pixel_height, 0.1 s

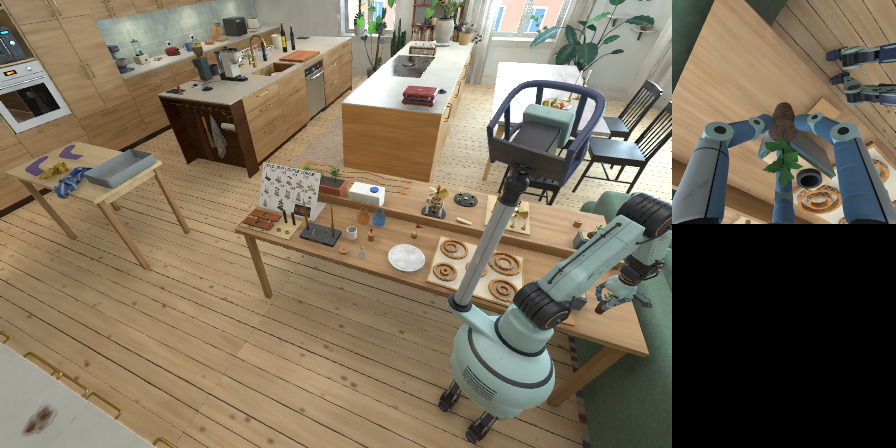R 1048 1097 697, 1 100 0, -98 1 22, 29, tips 0 -23 146, 19 11 146, -20 11 146. Base. Camera 1236, -3 66 75, 100 5 0

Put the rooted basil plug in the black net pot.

R592293152500500501485t500508497i489494494m511494495
